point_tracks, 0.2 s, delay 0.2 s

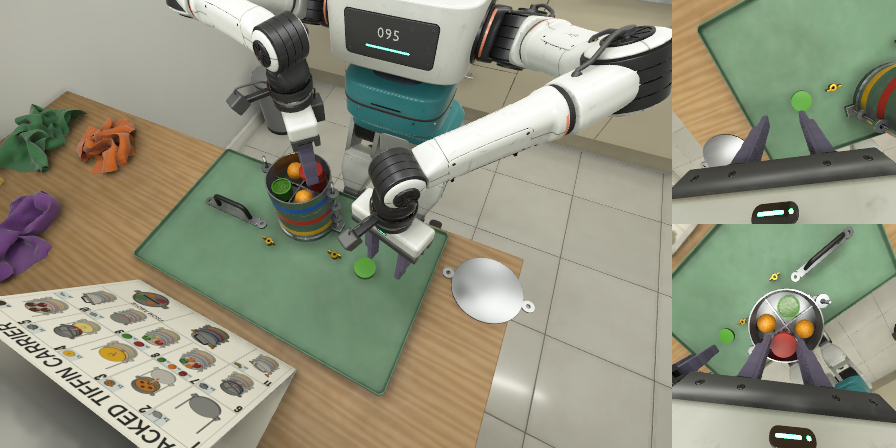R -55 -113 669, 7 51 85, -28 -81 51, 47. L 98 73 646, 8 51 86, -73 -55 40, 55. Base. Camera 679, -7 -51 -85
0: (297.5, 121.2, 0.567)
1: (311.6, 179.7, 0.652)
2: (303.8, 155.6, 0.687)
10: (389.2, 230.3, 0.543)
11: (370.5, 249.2, 0.661)
12: (401.0, 272.4, 0.631)
base: (0.000, 0.000, 0.000)

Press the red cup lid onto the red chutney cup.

0: (304.1, 127.5, 0.582)
1: (317.0, 183.1, 0.668)
2: (309.5, 160.7, 0.701)
10: (389.2, 230.3, 0.543)
11: (370.4, 249.3, 0.661)
12: (400.9, 272.4, 0.631)
